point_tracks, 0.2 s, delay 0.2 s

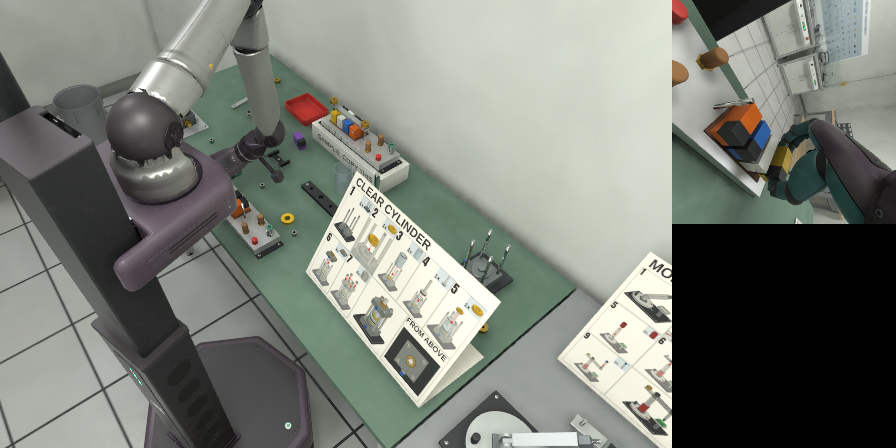R -316 -115 1350, -36 23 91, -78 46 -42, 45, tips 15 15 124, 24 75 125, 6 75 125, -10 42 56, -22 41 51. Base. Camera 1009, 0 -66 -75
0: (226.5, 166.8, 1.241)
1: (229.9, 176.3, 1.364)
2: (209.1, 186.2, 1.336)
3: (0.015, 0.015, 0.124)
4: (0.024, 0.075, 0.125)
5: (0.006, 0.075, 0.125)
6: (-0.010, 0.042, 0.056)
7: (-0.022, 0.041, 0.051)
base: (0.000, 0.000, 0.000)

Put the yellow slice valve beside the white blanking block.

0: (226.9, 167.8, 1.244)
1: (227.9, 178.3, 1.363)
2: (211.8, 185.9, 1.342)
3: (0.016, 0.036, 0.120)
4: (0.023, 0.063, 0.123)
5: (0.006, 0.064, 0.122)
6: (-0.011, 0.042, 0.056)
